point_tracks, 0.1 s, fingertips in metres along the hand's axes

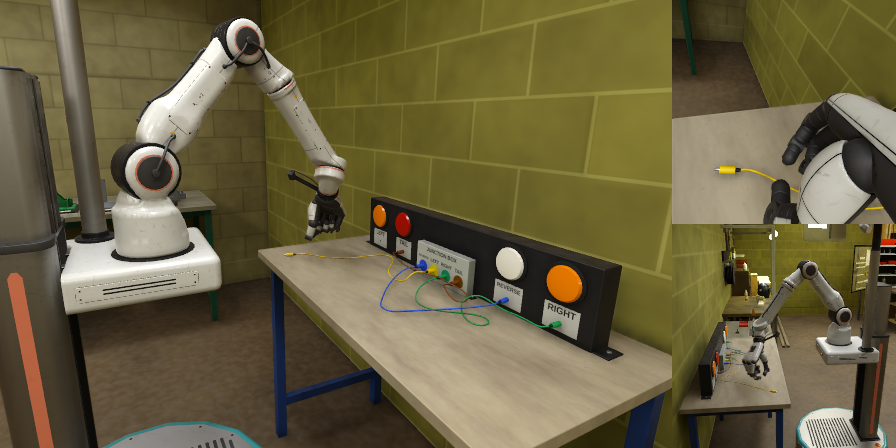R -82 53 1390, -30 93 23, 22 -17 96, 10, tips 24 44 155, 25 89 156, 9 62 106, -14 57 94, -30 55 85. Base. Camera 452, 1 -97 -24
0: (320.8, 205.3, 1.363)
1: (309.1, 239.8, 1.376)
2: (311.6, 238.0, 1.405)
3 thumb: (0.024, 0.044, 0.155)
4 index: (0.025, 0.089, 0.156)
5 middle: (0.009, 0.062, 0.106)
6 ring: (-0.014, 0.057, 0.094)
7 little: (-0.030, 0.055, 0.085)
base: (0.000, 0.000, 0.000)

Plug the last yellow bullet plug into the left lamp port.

0: (316.2, 204.8, 1.376)
1: (305.0, 239.3, 1.387)
2: (306.3, 237.2, 1.416)
5 middle: (0.009, 0.062, 0.105)
6 ring: (-0.014, 0.057, 0.093)
7 little: (-0.030, 0.056, 0.085)
